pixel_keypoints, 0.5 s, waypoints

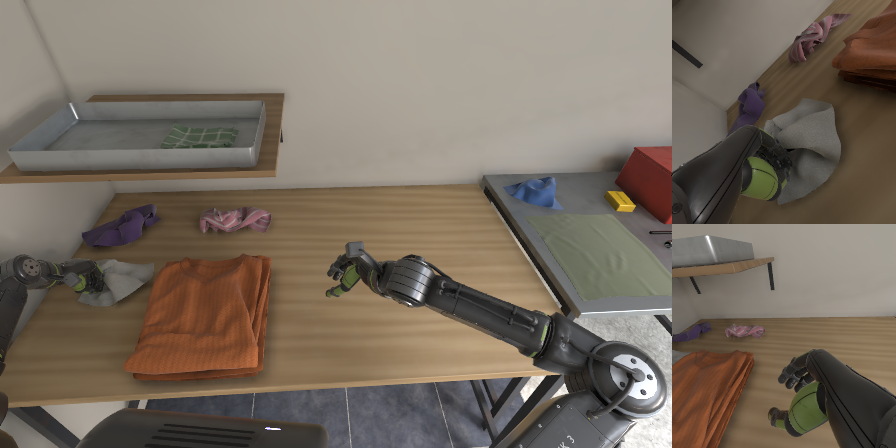R -7 123 755, -65 53 54, 11 -64 76, 36, tips 15 22 125, 21 72 125, 4 72 125, -12 73 121, -27 75 109. L -644 179 957, -2 74 67, -14 67 -73, 0, tips 16 -49 118, 21 -57 123, 4 -59 123, -12 -60 122, -27 -62 109. Base. Camera 777, 1 -76 -65

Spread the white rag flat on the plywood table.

R536544501494599504497572498t500500500i500500500m500500500r500500500l500500500 L239553503258604501264591507t500509505i500499501m500500502r500505500l500505500 B501500500
